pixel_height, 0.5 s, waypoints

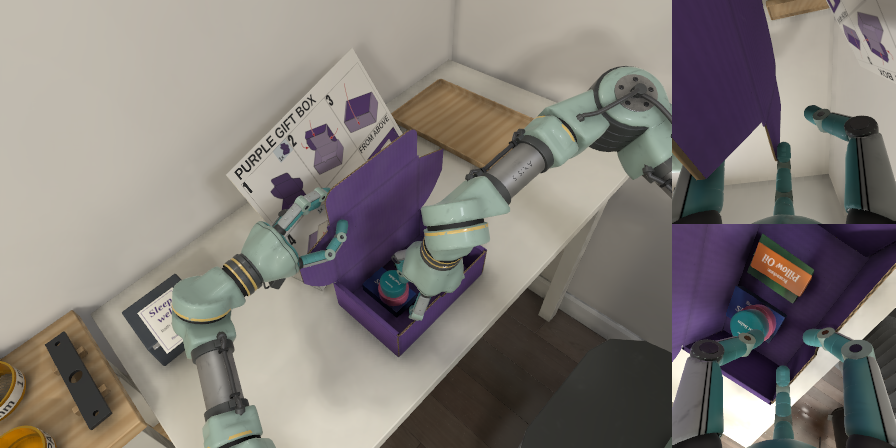R 54 715 434, -16 97 18, 66 24 -71, 52, tips 0 -34 147, 30 16 146, -30 16 147. L -88 550 494, 73 0 69, -64 35 68, 53, tips 0 35 147, 30 -17 147, -30 -17 147. Base. Camera 798, -10 76 64, 99 13 0

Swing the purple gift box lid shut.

R419291081500500500501t500500500i500502500m500503500 L328210251530495531501i500501500m500500500 B500500500
